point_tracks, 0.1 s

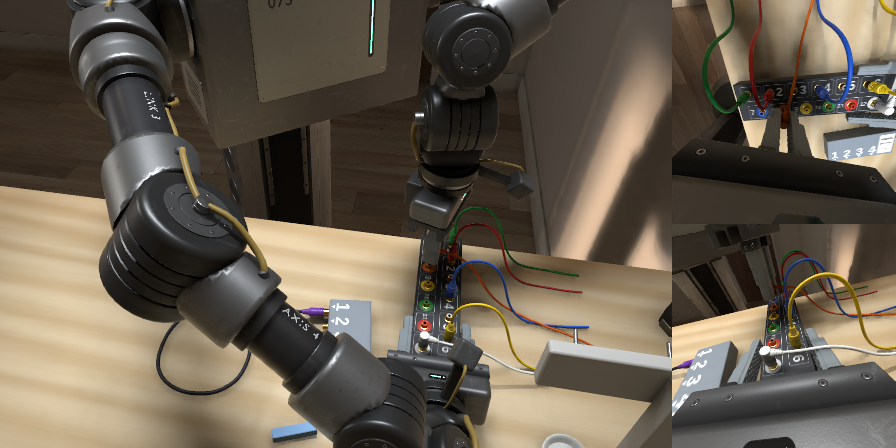R 125 134 669, 18 -45 87, 98 12 -14, 60. L 133 36 729, 0 73 68, -48 60 -64, 11. Base. Camera 586, 0 -73 -68
0: (433.3, 402.1, 0.564)
1: (403.3, 325.8, 0.675)
2: (467.8, 335.4, 0.664)
10: (445.1, 180.1, 0.647)
11: (428.8, 256.7, 0.719)
12: (437.1, 242.5, 0.738)
base: (0.000, 0.000, 0.000)

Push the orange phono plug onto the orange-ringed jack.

0: (433.0, 403.6, 0.566)
1: (407.1, 327.5, 0.675)
2: (463.4, 335.9, 0.666)
10: (445.0, 180.9, 0.647)
11: (430.1, 254.9, 0.723)
12: (435.7, 245.5, 0.736)
